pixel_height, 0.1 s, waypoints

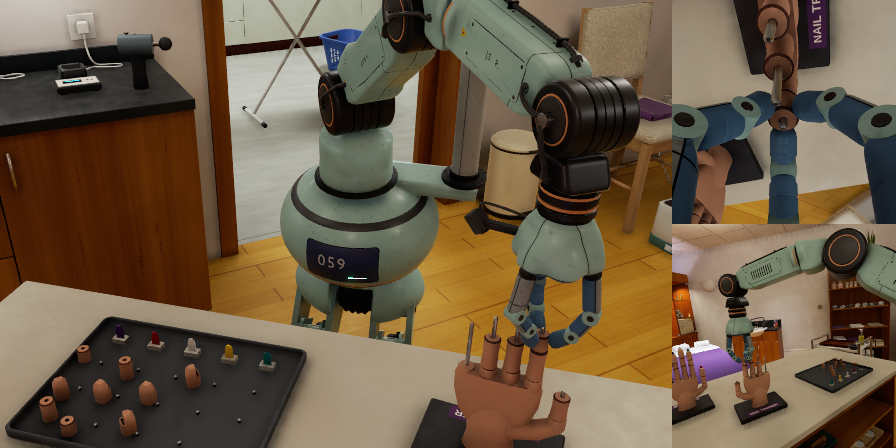R 236 471 620, -1 100 -1, 87 1 50, 14, tips 0 -15 146, 13 7 146, -13 7 146. Base. Camera 684, 1 48 88, 100 -1 0

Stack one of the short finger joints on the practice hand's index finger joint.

R542327217500500500498t500499500i501501500m499501500 B500500500
